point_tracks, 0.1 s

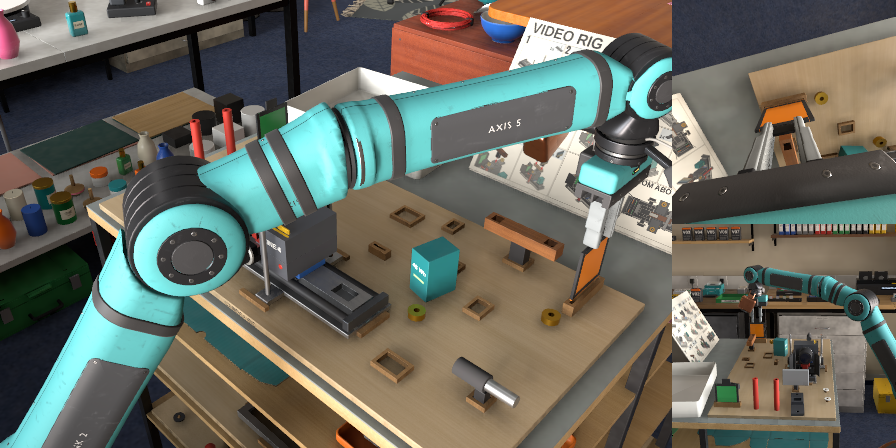R 358 12 914, 1 82 57, -71 40 -58, 27. Base. Camera 665, -1 -82 -57
0: (619.0, 153.6, 0.846)
1: (606.7, 224.5, 0.927)
2: (590.0, 238.7, 0.901)
base: (0.000, 0.000, 0.000)

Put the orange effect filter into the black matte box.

0: (600.1, 109.7, 0.822)
1: (584.4, 190.1, 0.896)
2: (576.4, 196.1, 0.884)
